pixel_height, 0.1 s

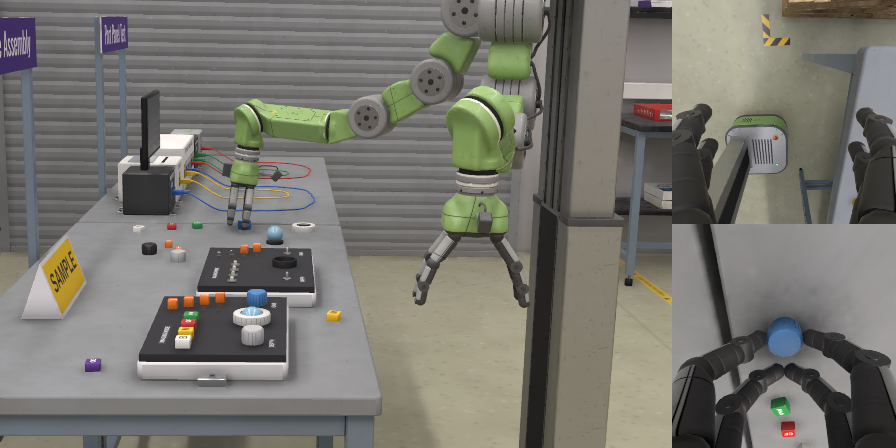R -230 495 2408, -14 99 -1, 10 0 -99, 31, tips 18 -22 147, 18 25 146, -18 7 147, -18 -7 147. L 203 390 1400, 0 100 0, -100 0 0, 126, tips 18 74 147, 18 -74 147, -18 -74 147, -18 74 147. Base. Camera 518, 0 20 98, 100 -2 0

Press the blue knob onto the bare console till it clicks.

R237219022500500500469t500519492i500474489m500477485r500523485 L470293128 B500500500
